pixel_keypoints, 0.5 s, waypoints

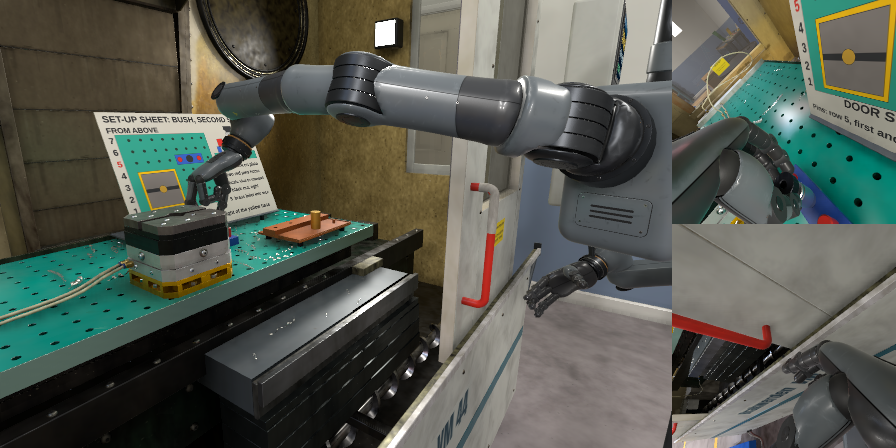R 499 157 894, -57 28 -78, -65 43 63, 96, tips 17 -13 122, 29 106 123, 6 107 125, -18 107 121. L -270 -25 851, 1 97 24, 80 -15 58, 20, tips 18 -30 123, 25 -66 124, 6 -66 124, -13 -40 64. Base. Camera 1216, -1 -97 -25

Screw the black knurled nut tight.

R723571499743589499693613499t500500500i500500500m500500500r500500500 L369397496379482479369480516t500487496i499507498m500508497r500500495 B500500500
